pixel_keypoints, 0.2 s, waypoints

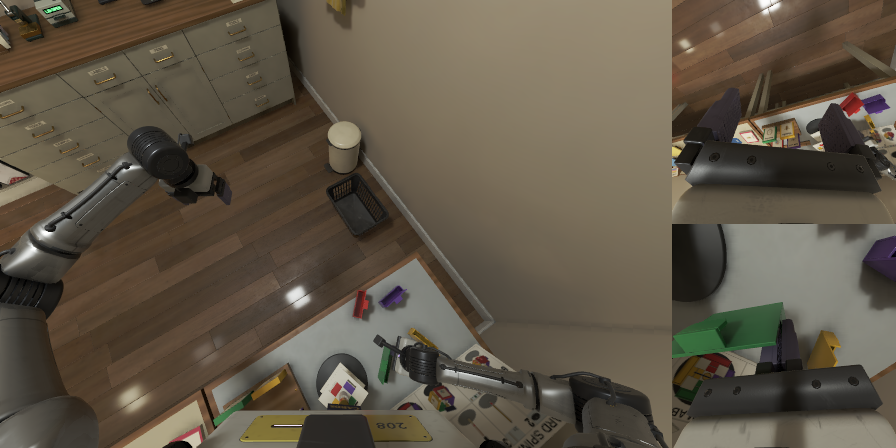R 192 411 779, -20 29 94, 29 -90 33, 2. L -326 -69 605, 0 35 94, 100 0 0, 94. Base. Camera 985, 0 -35 -94

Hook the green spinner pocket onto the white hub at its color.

R577775379557748402558742398 L341418501 B500500500
